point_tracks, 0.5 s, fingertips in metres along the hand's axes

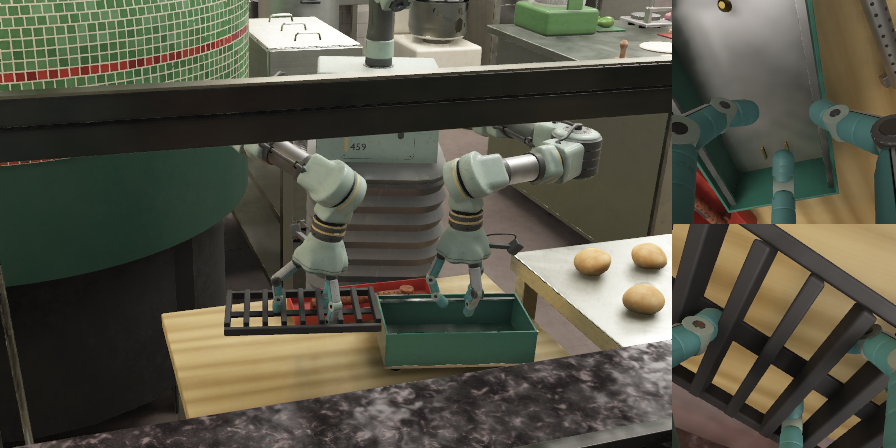R -49 154 1523, -22 91 36, 97 18 16, 78, tips 0 -54 146, 32 29 145, -33 29 145. L 227 141 1568, -1 93 37, 35 35 -87, 43, tips 0 30 147, 26 -15 146, -25 -15 147. Base. Camera 862, 2 -92 -39
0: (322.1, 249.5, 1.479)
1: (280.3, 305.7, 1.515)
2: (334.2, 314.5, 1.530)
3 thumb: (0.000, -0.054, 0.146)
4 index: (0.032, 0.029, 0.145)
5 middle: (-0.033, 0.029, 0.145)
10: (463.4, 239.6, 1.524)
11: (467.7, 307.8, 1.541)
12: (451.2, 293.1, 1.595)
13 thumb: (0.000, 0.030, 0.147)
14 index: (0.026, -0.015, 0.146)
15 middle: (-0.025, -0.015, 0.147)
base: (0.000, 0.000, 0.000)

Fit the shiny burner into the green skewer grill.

0: (322.4, 247.5, 1.478)
1: (284.5, 304.3, 1.515)
2: (330.2, 311.9, 1.528)
3 thumb: (0.000, -0.017, 0.138)
4 index: (-0.001, -0.001, 0.128)
5 middle: (0.001, 0.000, 0.128)
10: (513.9, 274.6, 1.448)
11: (517.4, 345.4, 1.468)
12: (496.7, 328.2, 1.521)
15 middle: (-0.025, -0.015, 0.146)
